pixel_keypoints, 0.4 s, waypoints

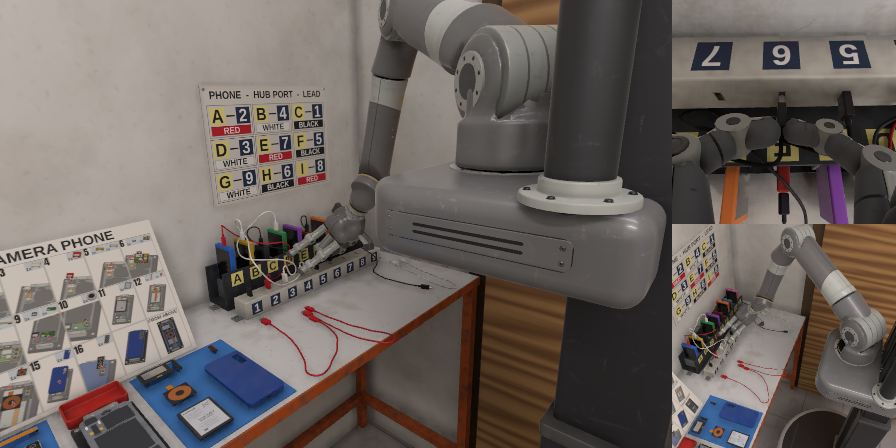R -22 89 1211, -40 68 62, -73 17 -66, 1, tips 0 -15 157, 30 125 157, 0 9 160, -30 124 157. Base. Camera 1267, -4 -96 -27

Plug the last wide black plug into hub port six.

R510504497494545495491546500t500512492i500501499m500478486r500502498 B500500500
